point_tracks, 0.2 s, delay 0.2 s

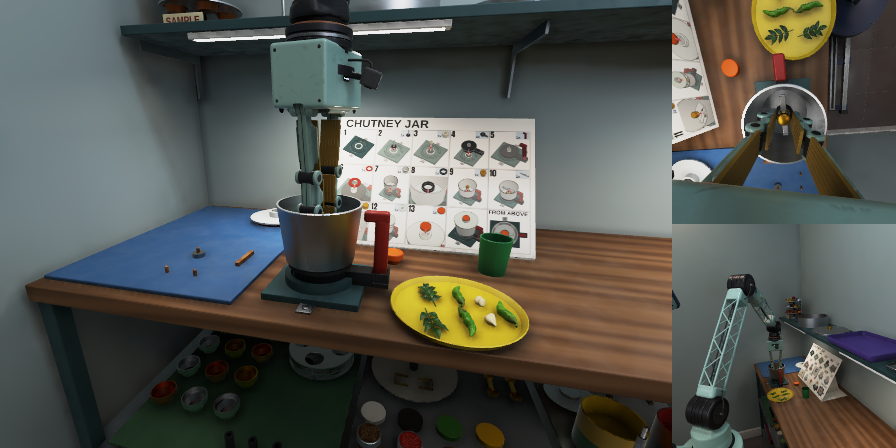R -24 -7 523, -1 95 31, -43 27 -86, 30. Camera 266, 1 -95 -30
0: (318.8, 139.5, 0.486)
1: (326.6, 214.4, 0.545)
2: (311.5, 222.9, 0.501)

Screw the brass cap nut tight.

0: (319.2, 139.4, 0.487)
1: (317.0, 213.8, 0.547)
2: (322.3, 223.2, 0.500)
